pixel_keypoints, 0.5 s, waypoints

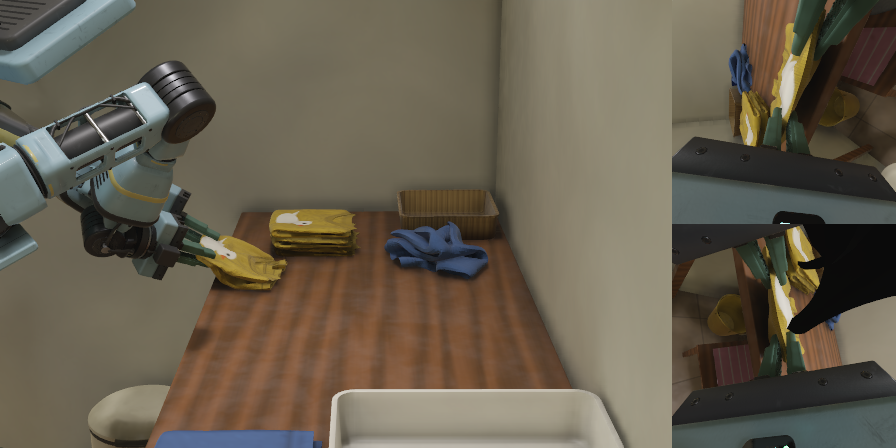R -236 61 1799, 76 24 60, 48 -83 -27, 8. L -237 29 1881, 88 47 13, -48 84 26, 8. Base. Camera 649, -2 -95 -30

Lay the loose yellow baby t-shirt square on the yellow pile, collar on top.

R375399482427436483433420484 L378361485432414485438399486
